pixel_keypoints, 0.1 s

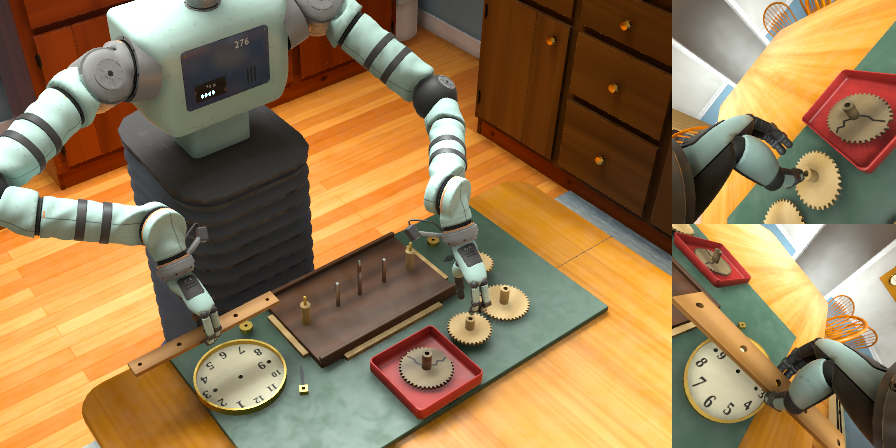R -229 186 1562, 3 77 63, 58 50 -64, 27, tips 13 19 104, 18 59 105, 4 59 105. L 242 142 1629, 3 78 63, -50 -53 68, 30, tips 12 -18 105, 20 -60 105, 6 -60 105. Base. Camera 1264, -3 -77 -63

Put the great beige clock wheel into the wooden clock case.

R361582500366648497374664503t502519495i499488497m500494498 L651523518639585516654606519t500500500i500500500m500500500 B500500500
